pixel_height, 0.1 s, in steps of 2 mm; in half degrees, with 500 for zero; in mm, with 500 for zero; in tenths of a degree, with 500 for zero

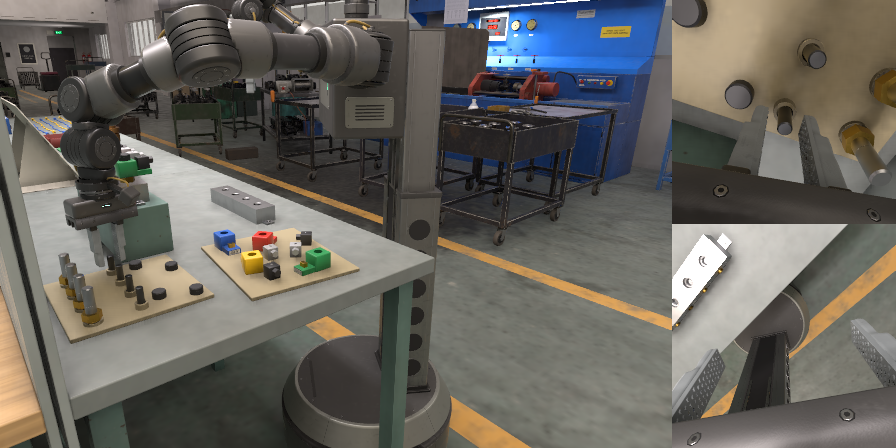R -254 90 1479, 0 100 0, -13 0 99, 110. L -429 359 831, 0 100 0, -67 0 -74, 28. Base. Camera 1253, 0 33 94, 100 0 0

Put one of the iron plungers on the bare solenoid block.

R250087581 L109256446500500501472 B500500500
